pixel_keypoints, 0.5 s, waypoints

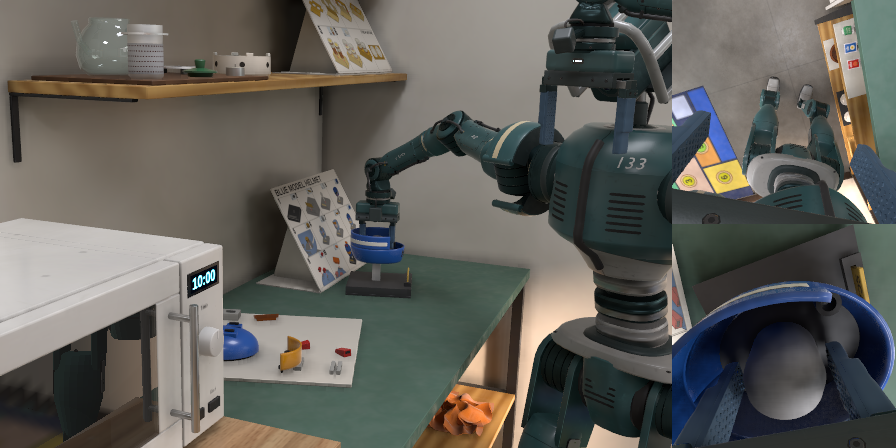R 109 61 2122, -2 98 20, 98 6 -21, 64. L 339 -115 1099, -2 98 21, -60 -18 78, 110. Base. Camera 619, 2 -98 -21

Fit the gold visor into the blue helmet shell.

R542435493 L751241500
